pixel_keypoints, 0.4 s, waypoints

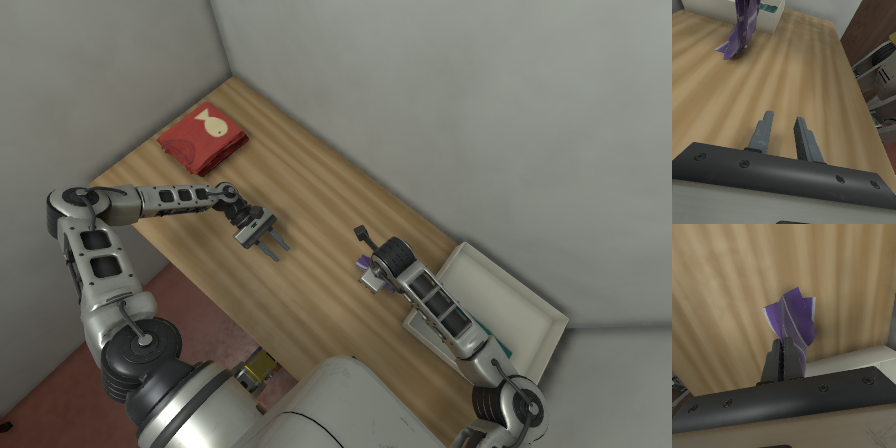R 100 121 748, -2 29 96, 65 -73 23, 4. L -154 78 832, 63 71 32, -63 71 -31, 30. Base. Camera 1653, 8 -34 -94

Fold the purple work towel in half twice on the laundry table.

R539577500529590500533583498 L412495500
